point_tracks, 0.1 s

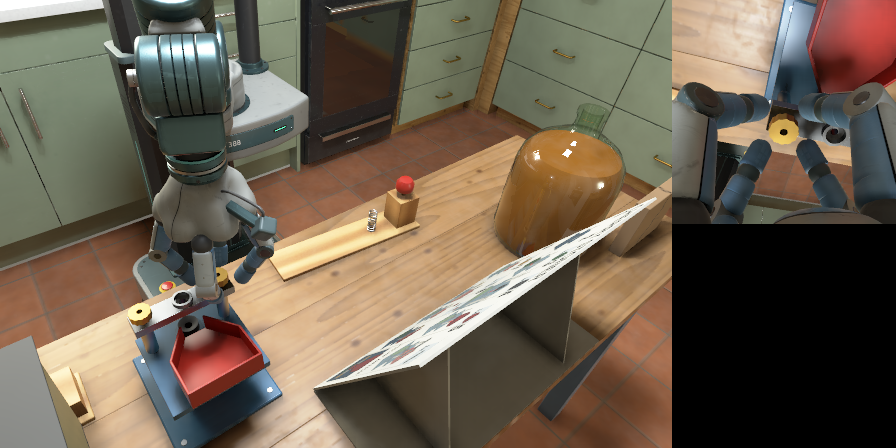R -151 62 594, -5 75 66, -99 2 -10, 40, tips 0 -30 157, 30 0 157, 0 30 157, -30 0 157. Base. Camera 1354, 5 -75 -66
0: (203.1, 197.6, 0.514)
1: (240.2, 271.2, 0.597)
2: (191.5, 272.9, 0.591)
3: (0.000, -0.030, 0.157)
4: (0.030, 0.000, 0.157)
5: (0.000, 0.030, 0.157)
6: (-0.030, 0.000, 0.157)
base: (0.000, 0.000, 0.000)

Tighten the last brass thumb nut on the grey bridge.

0: (203.4, 198.2, 0.515)
1: (238.3, 262.8, 0.608)
2: (193.2, 281.7, 0.581)
